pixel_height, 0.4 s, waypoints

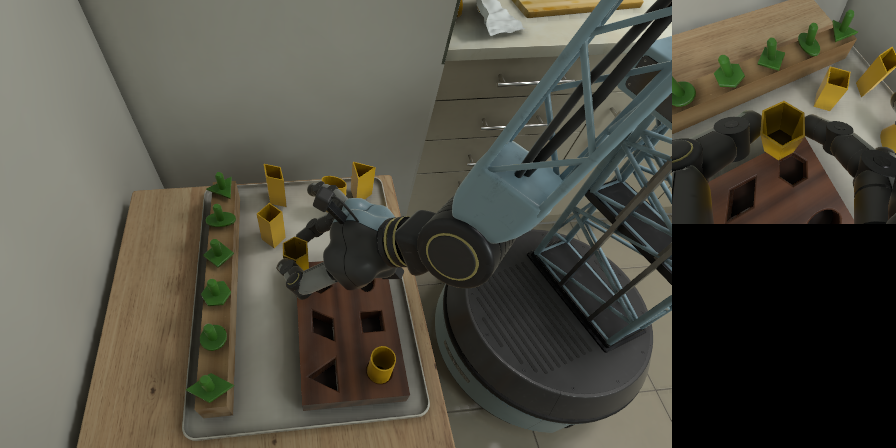R -43 553 347, -68 65 34, 42 -3 91, 32, tips 0 -30 175, 30 99 174, 0 25 177, -30 100 175. Camera 709, 2 81 58, 100 -2 0

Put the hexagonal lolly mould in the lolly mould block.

R307239157500499500485t500513496i500496502m500482493r500497501
